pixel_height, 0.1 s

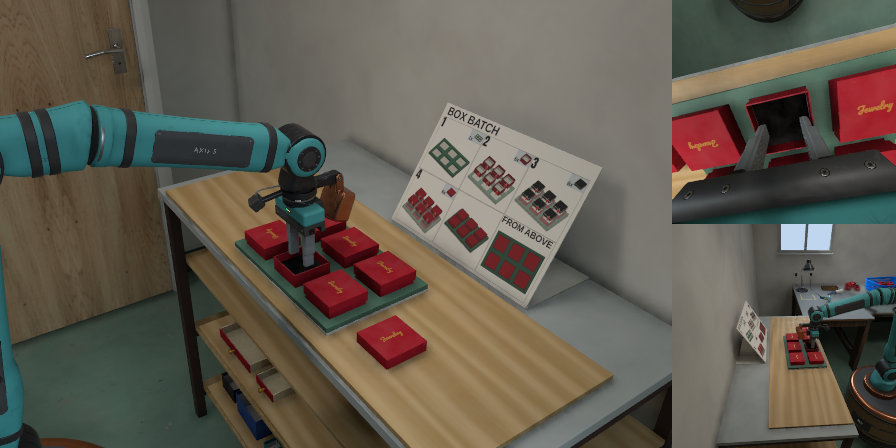R -70 709 1101, 0 100 0, -56 0 83, 44. Camera 780, 0 50 86, 100 0 0

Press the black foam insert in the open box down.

R300261051500500500500
